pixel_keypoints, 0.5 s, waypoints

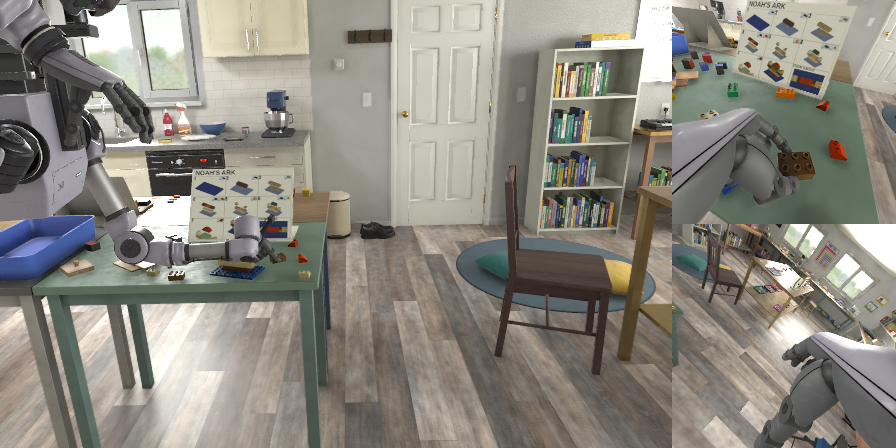R -366 -141 798, 3 95 31, 98 -9 15, 96, tips 15 -12 123, 26 105 124, 5 106 125, -16 106 122, -40 102 103. L -206 113 1644, 57 62 54, 61 12 -78, 15, tips 14 -25 124, 22 -66 125, 5 -44 66, -12 -41 59, -27 -38 54. Base. Camera 668, -3 -95 -31

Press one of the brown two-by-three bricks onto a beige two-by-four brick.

R260252500 L400502512426540500425538495t503489498i499510497m500500497r500499498l500499498 B500500500
